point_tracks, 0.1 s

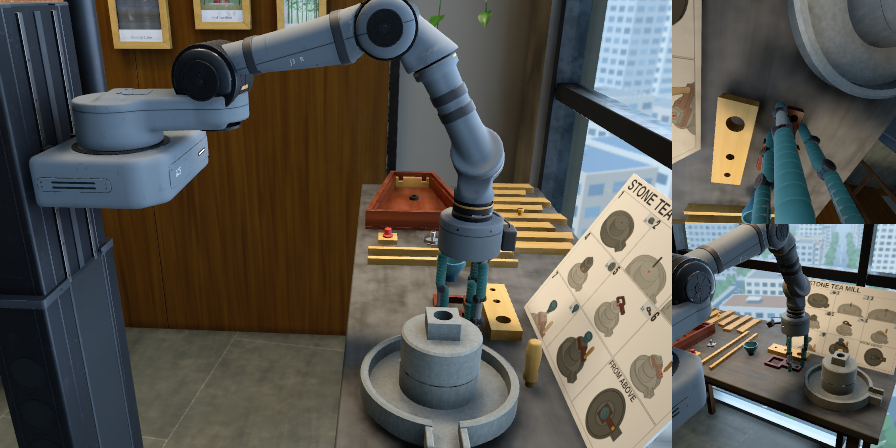R 216 170 1007, -1 93 37, -57 30 -76, 47. Base. Camera 545, 0 -93 -37
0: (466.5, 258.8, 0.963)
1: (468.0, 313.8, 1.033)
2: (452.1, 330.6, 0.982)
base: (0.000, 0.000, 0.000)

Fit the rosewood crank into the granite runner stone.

0: (466.4, 258.8, 0.963)
1: (466.0, 315.8, 1.026)
2: (454.2, 328.3, 0.988)
